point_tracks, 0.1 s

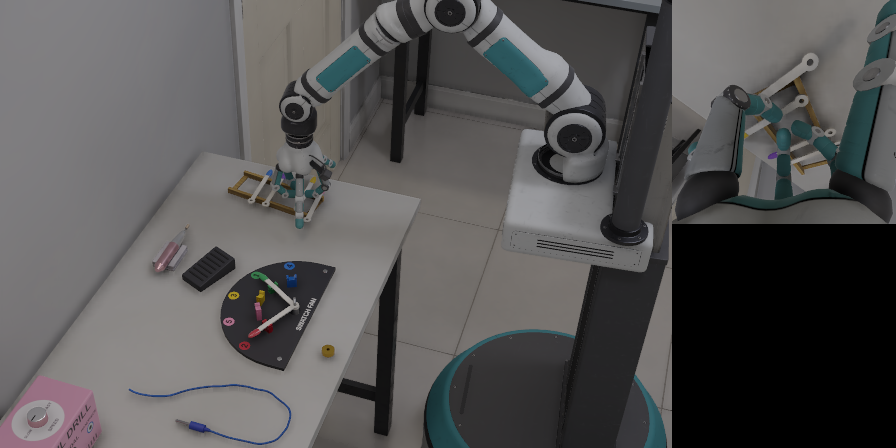R -79 -65 2328, 0 76 65, -95 -20 23, 18, tips 0 -17 132, 113 -36 129, 10 14 133, -10 14 133, -113 -36 129. Base. Camera 2300, 0 -76 -65
0: (298.8, 150.9, 2.250)
1: (307.8, 195.5, 2.324)
2: (291.9, 192.3, 2.333)
3: (0.000, -0.017, 0.132)
4: (0.113, -0.036, 0.129)
5: (0.010, 0.014, 0.133)
6: (-0.010, 0.014, 0.133)
7: (-0.113, -0.036, 0.129)
base: (0.000, 0.000, 0.000)

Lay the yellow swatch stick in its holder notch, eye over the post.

0: (298.9, 155.5, 2.259)
1: (307.8, 199.9, 2.333)
2: (292.0, 196.7, 2.342)
3: (0.000, -0.016, 0.132)
4: (0.113, -0.036, 0.130)
6: (-0.010, 0.013, 0.133)
7: (-0.113, -0.036, 0.130)
